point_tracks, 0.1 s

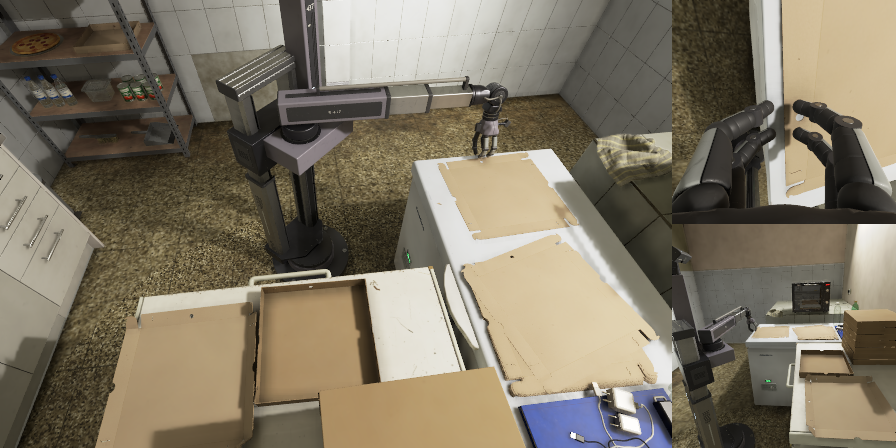R 622 -303 1446, 6 79 61, 15 60 -79, 20, tips 18 -18 147, 18 18 147, -18 18 146, -18 -18 147. Camera 990, -2 -61 -80
0: (487.2, 124.7, 1.373)
1: (478.9, 149.9, 1.462)
2: (483.5, 154.0, 1.430)
3: (0.018, -0.018, 0.147)
4: (0.018, 0.018, 0.147)
5: (-0.018, 0.018, 0.146)
6: (-0.018, -0.018, 0.147)

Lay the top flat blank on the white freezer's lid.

0: (484.9, 119.2, 1.385)
1: (478.7, 146.6, 1.461)
2: (483.8, 149.4, 1.424)
3: (0.018, -0.021, 0.147)
4: (0.018, 0.021, 0.147)
5: (-0.018, 0.021, 0.146)
6: (-0.018, -0.021, 0.147)
